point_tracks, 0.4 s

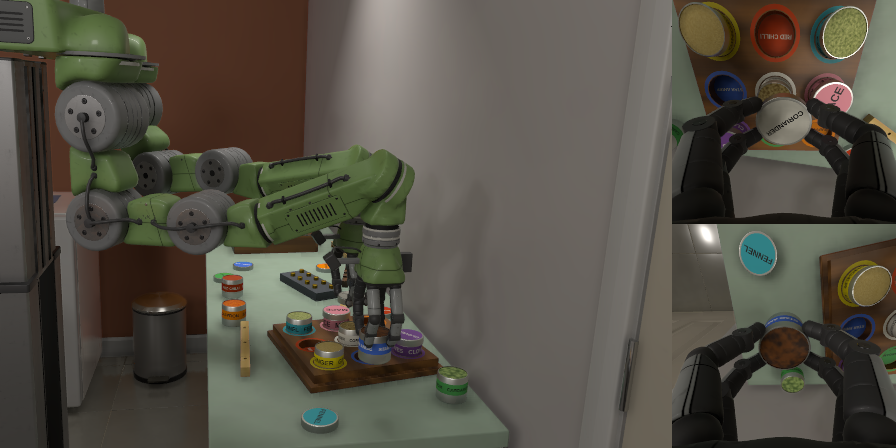R 64 177 1008, -4 98 21, -22 -22 95, 35, tips 18 -25 146, 18 26 147, -18 27 146, -18 -27 146. L 32 141 1235, -5 98 21, -38 -21 90, 42, tips 18 29 146, 18 -29 146, -18 -30 146, -18 31 146. Base. Camera 515, 4 -98 -21
0: (378.6, 260.8, 0.983)
1: (379.1, 338.2, 0.982)
2: (369.7, 325.3, 1.035)
3: (0.018, -0.025, 0.146)
4: (0.018, 0.026, 0.147)
5: (-0.018, 0.027, 0.146)
6: (-0.018, -0.027, 0.146)
10: (354.1, 235.1, 1.209)
11: (344.9, 288.6, 1.263)
12: (357.3, 298.5, 1.207)
13: (0.018, 0.029, 0.146)
14: (0.018, -0.029, 0.146)
15: (-0.018, -0.030, 0.146)
16: (-0.018, 0.031, 0.146)
base: (0.000, 0.000, 0.000)

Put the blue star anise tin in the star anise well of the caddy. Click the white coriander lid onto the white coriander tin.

0: (378.1, 259.8, 0.985)
1: (377.4, 335.4, 0.990)
2: (370.6, 326.1, 1.029)
3: (0.018, -0.016, 0.143)
4: (0.019, 0.013, 0.143)
5: (-0.017, 0.014, 0.143)
6: (-0.017, -0.013, 0.142)
10: (353.7, 234.7, 1.211)
11: (346.0, 289.3, 1.258)
12: (355.5, 296.8, 1.215)
13: (0.019, 0.021, 0.144)
14: (0.019, -0.017, 0.143)
15: (-0.017, -0.017, 0.143)
16: (-0.017, 0.018, 0.143)
base: (0.000, -0.028, 0.000)
